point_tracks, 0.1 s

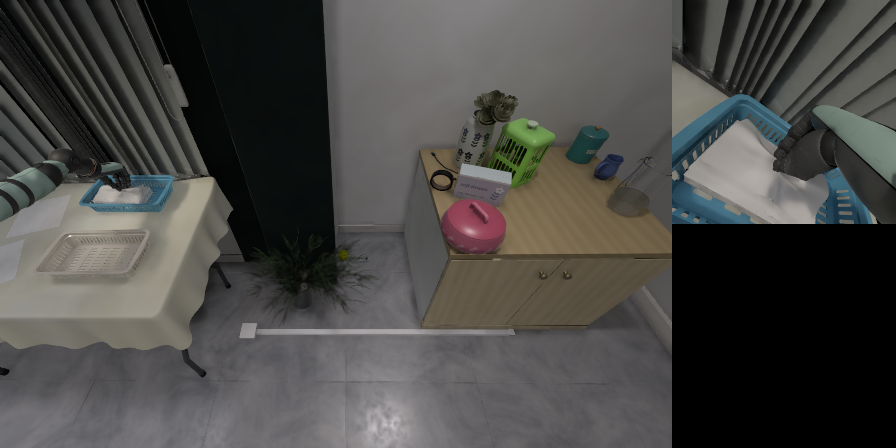R -825 -142 1147, 3 66 75, 6 -75 65, 0, tips 15 41 125, 21 54 126, 5 51 126, -11 48 122, -28 48 109. Base. Camera 895, -3 -67 -74
0: (98.8, 160.2, 1.057)
1: (117.1, 187.6, 1.141)
2: (119.9, 184.0, 1.154)
3: (0.015, 0.041, 0.125)
4: (0.021, 0.054, 0.126)
5: (0.005, 0.051, 0.126)
6: (-0.011, 0.048, 0.122)
7: (-0.028, 0.048, 0.109)
base: (0.000, 0.000, 0.000)

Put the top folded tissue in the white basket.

0: (96.5, 157.0, 1.047)
1: (115.1, 184.9, 1.131)
2: (118.0, 181.4, 1.144)
3: (0.015, 0.047, 0.125)
4: (0.021, 0.049, 0.125)
5: (0.005, 0.048, 0.126)
6: (-0.010, 0.047, 0.122)
7: (-0.029, 0.048, 0.109)
